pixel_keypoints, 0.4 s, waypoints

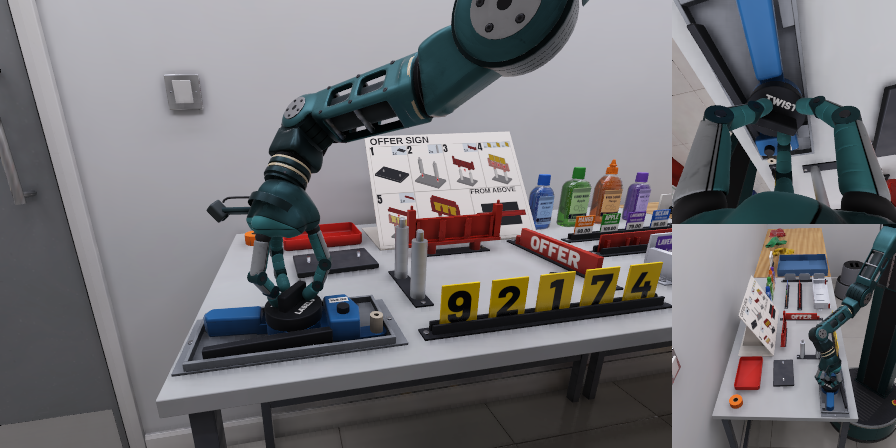R -68 96 462, 3 96 27, 55 -25 80, 34, tips 0 -25 152, 22 12 152, -23 13 153. Base. Camera 273, -3 -96 -27

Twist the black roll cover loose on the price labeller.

R444480472449613480445587487t500498501i500500499m505497499 B500500500
